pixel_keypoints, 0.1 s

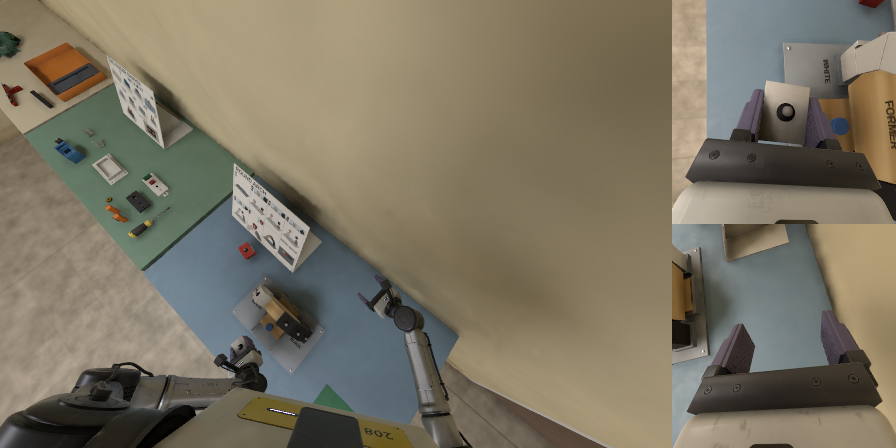R 125 235 814, -57 -33 75, 72 -64 26, 80. L -331 431 787, -50 -31 81, 77 -59 25, 45. Base. Head 10 68. Camera 1803, 0 -37 -93

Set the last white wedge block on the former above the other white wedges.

R558625500 L417705477416656480403674483 B500500500
